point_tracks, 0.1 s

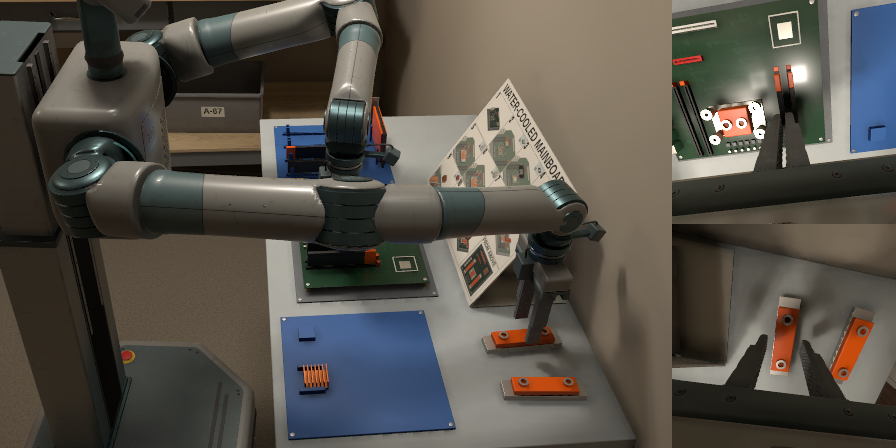R 339 178 1357, -3 79 62, 14 61 -78, 50. L 9 27 1480, -4 79 61, 11 61 -78, 6. Base. Camera 1863, 4 -79 -61
0: (539.6, 272.8, 1.283)
1: (519.7, 309.4, 1.384)
2: (533.0, 337.6, 1.330)
10: (342.5, 186.3, 1.407)
11: (340.5, 241.2, 1.470)
12: (339.0, 232.8, 1.490)
base: (0.000, 0.000, 0.000)

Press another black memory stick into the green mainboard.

0: (539.7, 272.7, 1.283)
1: (519.8, 309.5, 1.384)
2: (533.1, 337.6, 1.330)
10: (342.7, 185.9, 1.407)
11: (340.6, 239.9, 1.473)
12: (339.4, 233.4, 1.489)
